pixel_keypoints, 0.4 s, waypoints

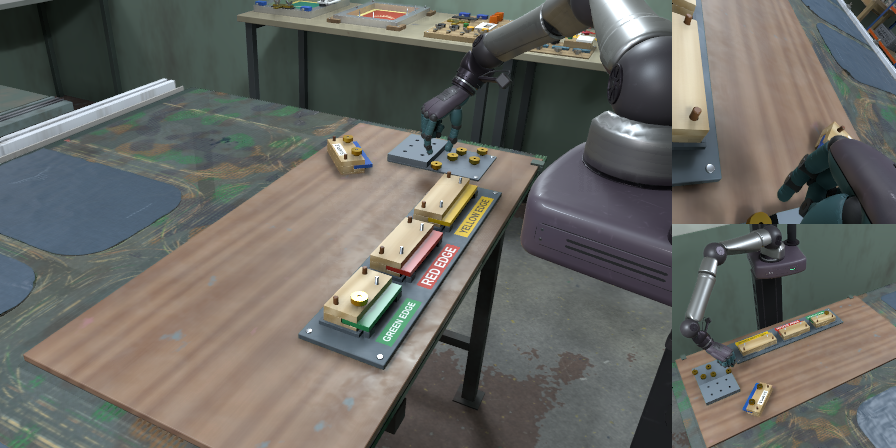R 235 -175 1401, -2 87 49, -92 17 -34, 19, tips 15 23 125, 15 71 126, 7 43 74, -10 40 66, -22 39 59. Base. Camera 602, 1 -87 -50

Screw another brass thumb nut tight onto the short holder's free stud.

R604333515605406514593409515t500500500i500500500m500500500r500500500l501500500 B500500500
